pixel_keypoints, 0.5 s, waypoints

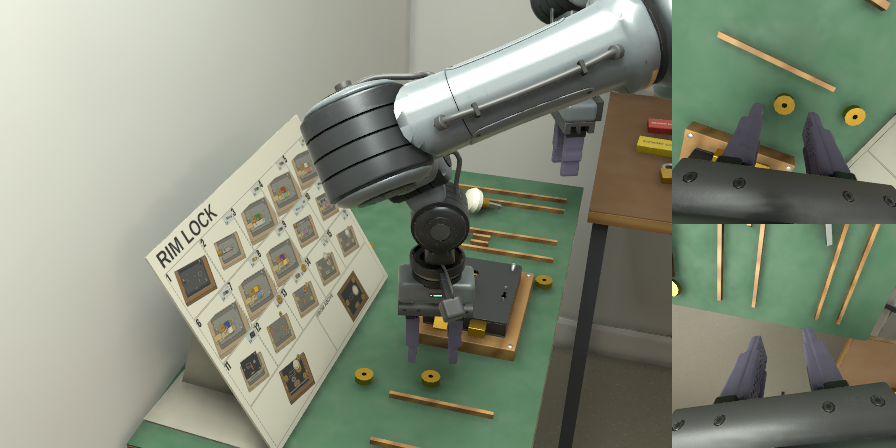R 382 -104 1499, 2 86 52, -7 -51 86, 40. L 129 168 1201, 1 85 52, -100 -2 7, 43. Base. Camera 826, -2 -86 -52

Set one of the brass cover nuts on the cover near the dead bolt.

R735306500 L597617519571721518614724518 B500500500
